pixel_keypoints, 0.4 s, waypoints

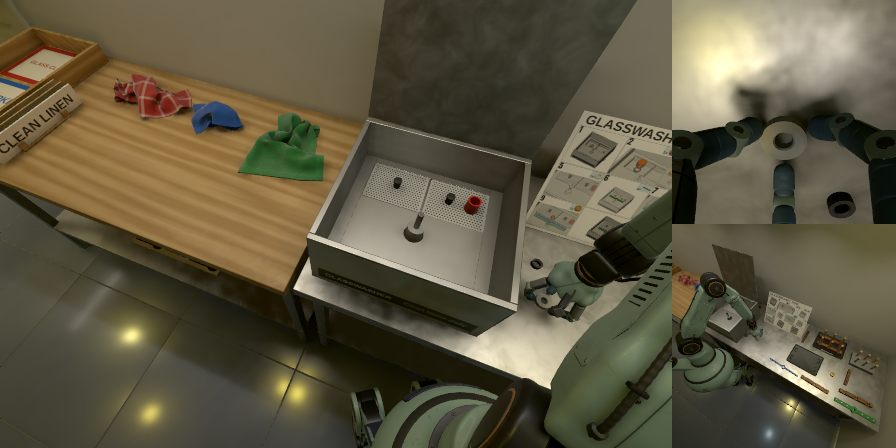R 488 174 741, 0 53 85, -26 -82 51, 41, tips 0 -27 147, 26 15 147, -25 15 147. Base. Head -8 58. Camera 735, 0 -53 -85

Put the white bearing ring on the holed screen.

R740582502712623510702600494t500508498i490495498m510494497 B500500500
